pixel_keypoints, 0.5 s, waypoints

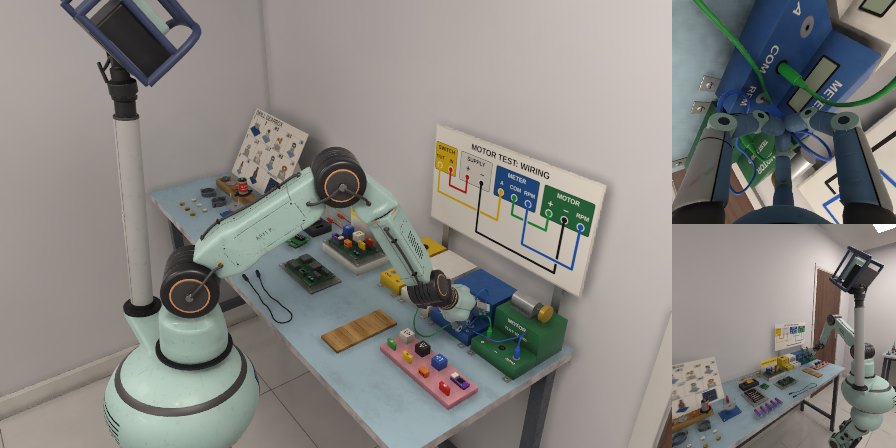R 357 230 1479, 59 34 73, 48 -88 3, 2, tips 0 -8 130, 10 3 133, -8 3 133. Base. Camera 998, -2 -88 -48

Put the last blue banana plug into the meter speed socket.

R616614501635634501638627501t500502499i492497494m508497494 B500500500
